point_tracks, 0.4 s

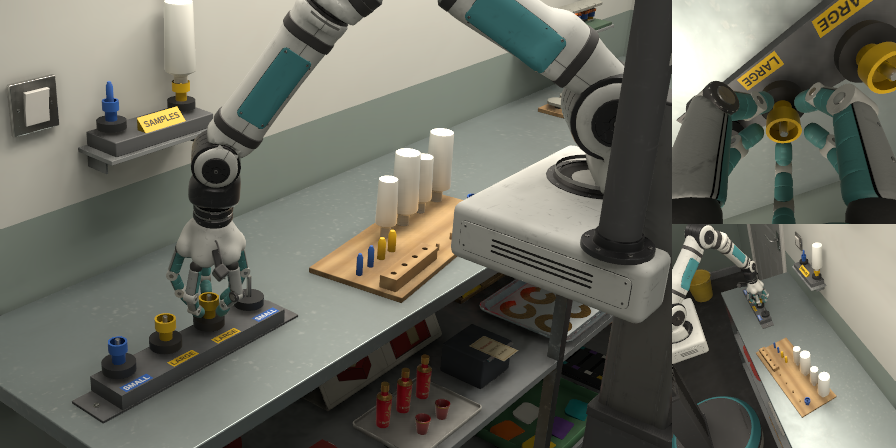R -201 119 1582, -11 85 52, -76 -41 51, 41, tips 0 -29 146, 27 -9 147, 17 23 146, -17 23 146, -27 -9 146. Base. Camera 865, 4 -90 -42
0: (211.0, 234.0, 1.520)
1: (221.1, 307.1, 1.566)
2: (194.3, 289.7, 1.597)
3: (0.000, -0.029, 0.146)
4: (0.027, -0.009, 0.147)
5: (0.017, 0.023, 0.146)
6: (-0.017, 0.023, 0.146)
7: (-0.027, -0.009, 0.146)
base: (0.000, 0.000, 0.000)

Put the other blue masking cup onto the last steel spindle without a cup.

0: (212.6, 215.3, 1.510)
1: (222.8, 289.4, 1.556)
2: (195.6, 272.2, 1.587)
4: (0.027, -0.008, 0.147)
6: (-0.017, 0.023, 0.147)
7: (-0.027, -0.008, 0.146)
